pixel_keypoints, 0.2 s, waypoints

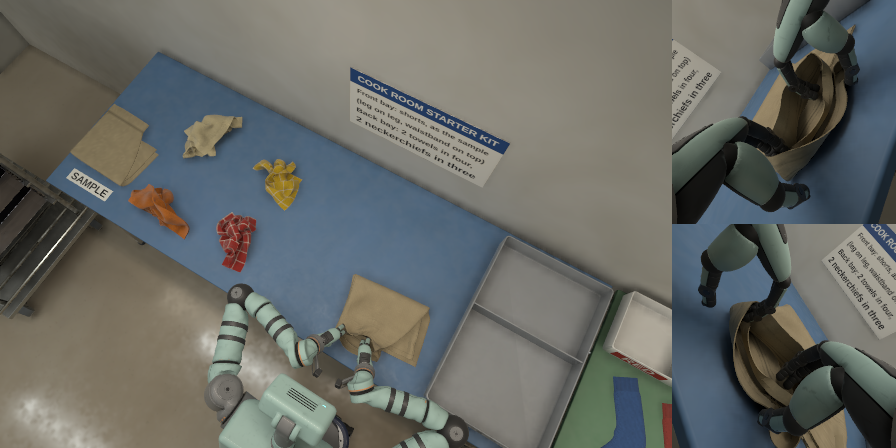R 96 430 1629, 12 18 98, 12 -98 17, 35, tips 12 15 105, 18 64 105, 4 62 105. L -3 381 1648, 12 18 98, -80 60 -1, 34, tips 13 -16 104, 18 -62 105, 3 -63 105. Base. Camera 1707, -2 -34 -94

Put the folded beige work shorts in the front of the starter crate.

R525694500526701499527681499t500501500i500499500m500500500 L494669499490676498505660500t500500500i500500500m500500500
